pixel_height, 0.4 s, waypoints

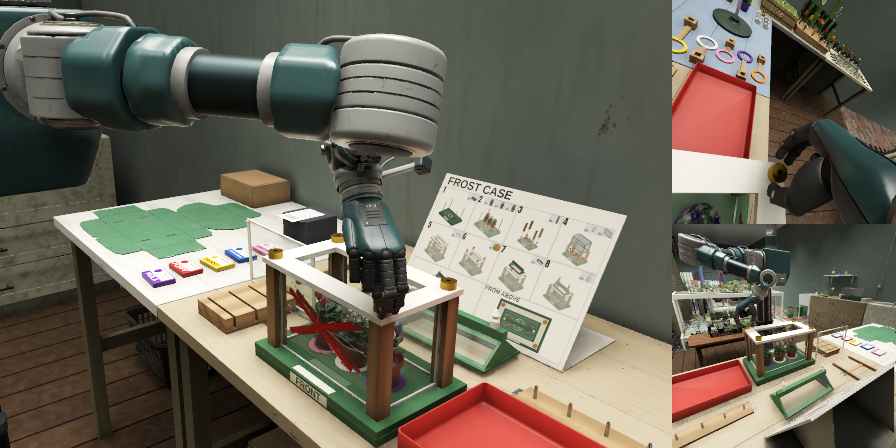R 69 348 752, 1 100 1, 26 0 -97, 31, tips 15 23 124, 24 70 125, 6 69 125, -10 40 65, -21 38 58. Base. Camera 565, 0 30 95, 100 -1 0

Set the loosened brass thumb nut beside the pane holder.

R382297218500607501499t500500500i500500500m500500500r500500500l500500500 B500500500
